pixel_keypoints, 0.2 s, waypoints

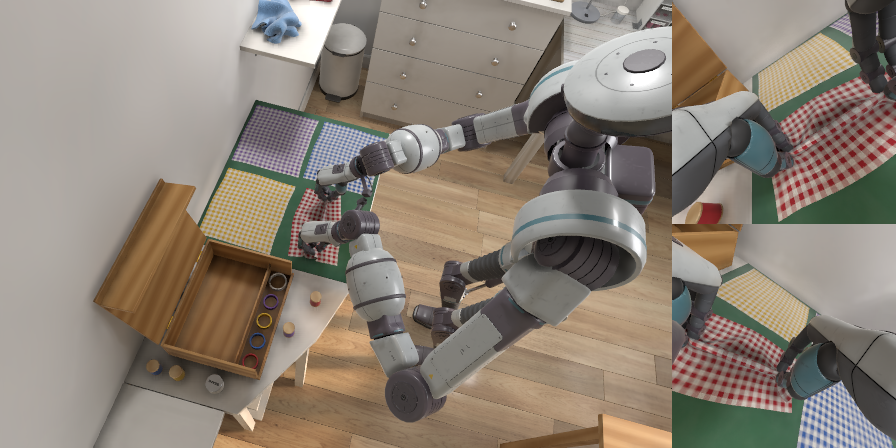R -21 -90 1512, -9 49 87, -96 -26 4, 0, tips 24 56 150, 30 73 153, 5 58 153. L -65 71 1454, -9 48 87, 99 17 0, 0, tips 21 -45 154, 30 -65 156, 6 -63 154. Base. Camera 1328, 9 -48 -87

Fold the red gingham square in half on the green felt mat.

R496426500t501518492i500487495m501493496 L480505500481533500475531500t501490497i500508497m500501500 B500500500
